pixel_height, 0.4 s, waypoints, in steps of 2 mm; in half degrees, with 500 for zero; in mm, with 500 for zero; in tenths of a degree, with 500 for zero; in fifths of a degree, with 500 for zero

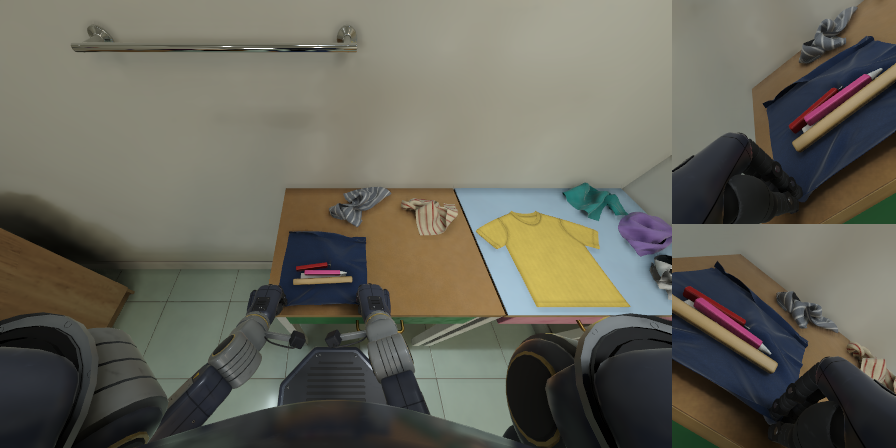R 75 646 186, -3 98 18, 0 -18 98, 0, tips 15 39 126, 25 51 126, 6 49 127, -10 43 56, -22 42 51. L -155 645 184, 4 98 17, 1 17 -99, 0, tips 16 -43 126, 25 -50 126, 6 -47 126, -10 -43 56, -22 -42 51. Base. Head 0 54. Camera 1448, 0 81 58, 100 0 0

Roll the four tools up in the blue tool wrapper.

R362302401500500500516t500491498i499512499m501514498r500497509l501497508 L280303401500500500517t500513499i499486501m501485500r500502509l501503507 B500500500 E499500
